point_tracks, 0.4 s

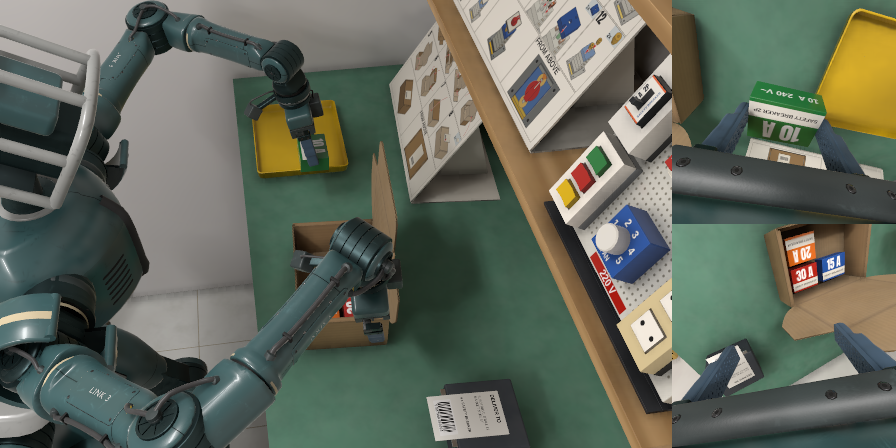R 54 105 1100, 11 36 93, -7 -93 37, 110. L -52 -157 1522, 22 66 72, -13 -71 69, 75. Base. Camera 1946, 0 -69 -72
0: (365.7, 270.4, 0.989)
1: (376.1, 339.1, 1.076)
2: (367.8, 252.9, 1.124)
10: (294.2, 98.6, 1.436)
11: (306.8, 130.0, 1.555)
12: (312.0, 160.5, 1.489)
base: (0.000, 0.000, 0.000)

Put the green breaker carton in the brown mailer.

0: (365.7, 270.6, 0.989)
1: (376.1, 339.2, 1.076)
2: (367.8, 253.0, 1.124)
10: (304.2, 129.0, 1.366)
11: (317.3, 160.7, 1.484)
12: (321.5, 192.7, 1.420)
